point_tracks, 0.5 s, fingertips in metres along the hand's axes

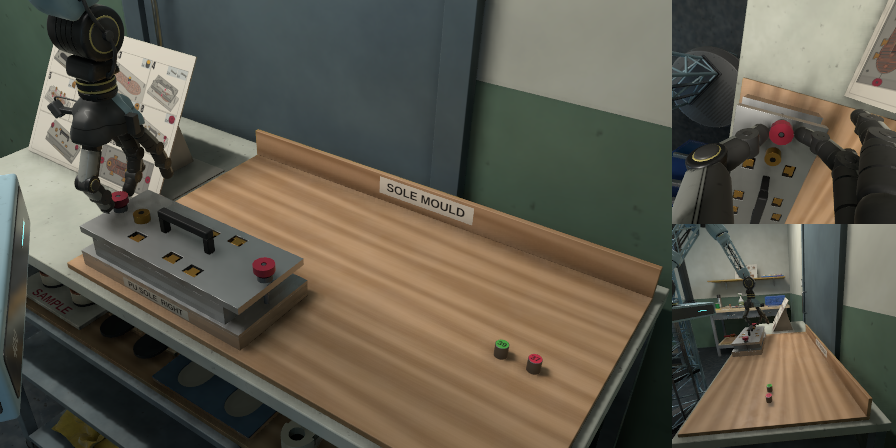R -369 -56 1191, 0 83 55, 40 -51 76, 34, tips 0 -32 175, 30 96 176, 0 25 178, -30 96 175. Base. Camera 729, 0 -84 -55
0: (104.4, 125.5, 1.125)
1: (106.9, 197.6, 1.171)
2: (127.2, 182.7, 1.212)
3 thumb: (0.000, -0.032, 0.175)
4 index: (0.030, 0.096, 0.176)
5 middle: (0.000, 0.025, 0.178)
6 ring: (-0.030, 0.096, 0.175)
base: (0.000, 0.000, 0.000)

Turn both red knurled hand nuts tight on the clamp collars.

0: (112.5, 103.8, 1.083)
1: (105.9, 179.0, 1.130)
2: (144.0, 165.5, 1.167)
3 thumb: (0.000, -0.036, 0.175)
4 index: (0.030, 0.124, 0.158)
5 middle: (0.000, 0.034, 0.178)
6 ring: (-0.030, 0.121, 0.159)
